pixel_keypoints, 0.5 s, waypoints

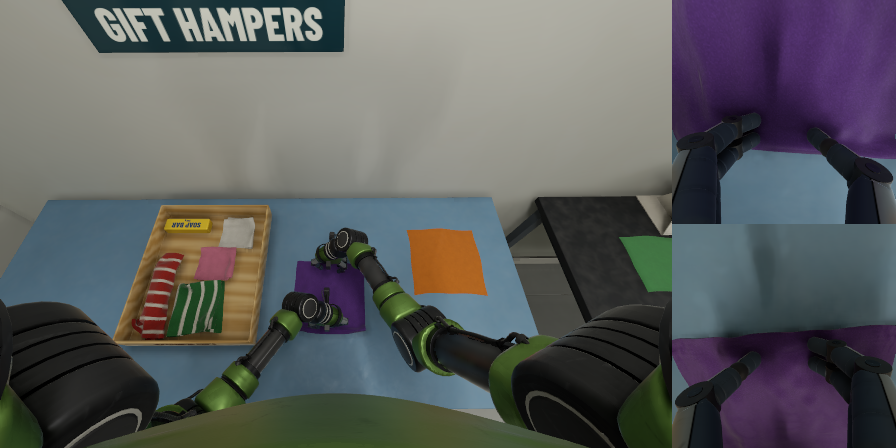R -23 159 1029, 1 49 87, 100 3 -2, 49, tips 0 -33 145, 12 33 147, -12 33 147. L -27 330 932, -2 49 87, 100 4 0, 49, tips 0 33 145, 12 -33 147, -12 -33 147. Base. Head 0 60. Camera 990, 0 -50 -87

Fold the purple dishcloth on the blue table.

R492545504487564503499564503t500512498i500490498m500490498 L491635503499647503482646502t500492498i500506499m500506499 B500500500 E500500
